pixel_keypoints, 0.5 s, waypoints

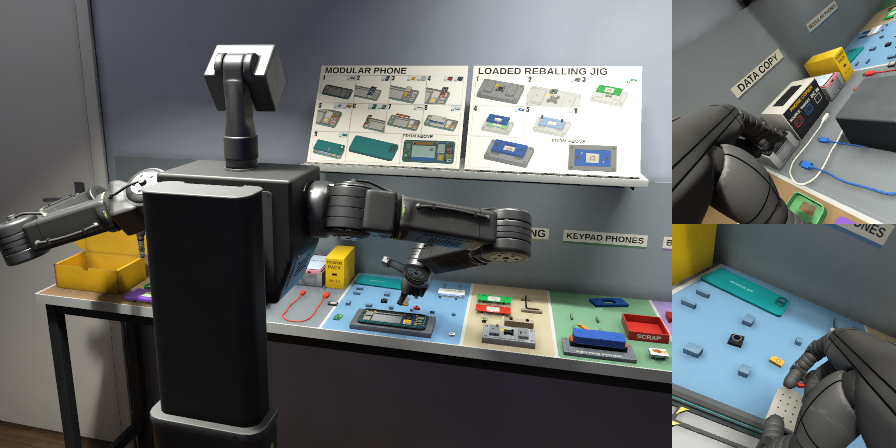R 175 201 1593, -30 85 44, 38 -31 87, 16, tips 14 19 91, 14 58 92, 6 37 53, -8 34 48, -18 34 44. L -487 60 1660, 33 89 30, -72 45 -54, 81, tips 13 10 103, 18 -89 104, 3 -89 105, -11 -90 102, -24 -88 86. Base. Camera 667, 0 -96 -26

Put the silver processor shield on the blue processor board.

R588571485569631483570626475t500506498i501493497m500500500r500500500l500500500 L304472500306544500338518500 B500500500
